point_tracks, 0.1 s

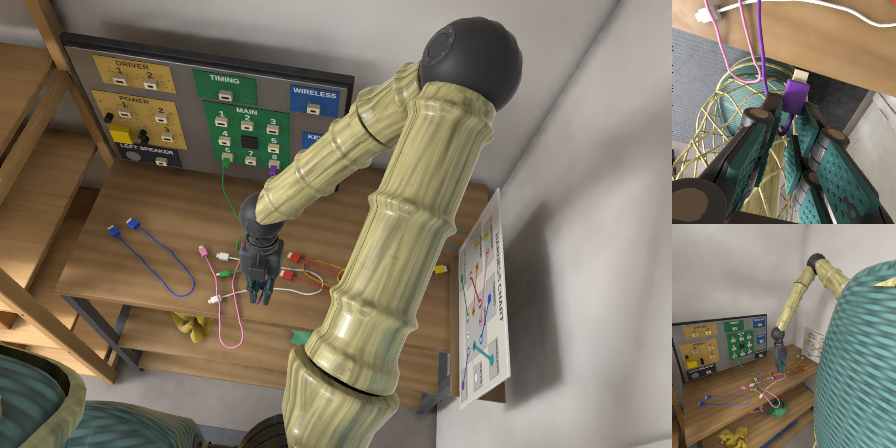R -163 145 1093, -12 70 70, 99 16 1, 15. Camera 1954, 8 -52 -85
0: (261.2, 253.2, 1.009)
1: (252.5, 288.3, 1.093)
2: (268.3, 290.8, 1.093)

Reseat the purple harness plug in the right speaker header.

0: (288.2, 247.4, 1.017)
1: (281.5, 283.3, 1.102)
2: (290.4, 284.6, 1.102)
